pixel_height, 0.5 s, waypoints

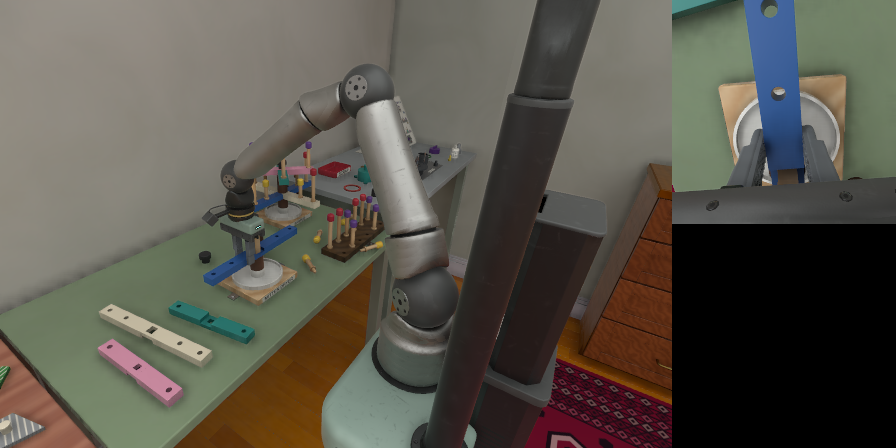R -221 517 795, -1 100 0, -84 0 55, 31. Base. Camera 618, 2 46 89, 100 -4 0

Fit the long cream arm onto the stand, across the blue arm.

R244256101500501500518 B500500500
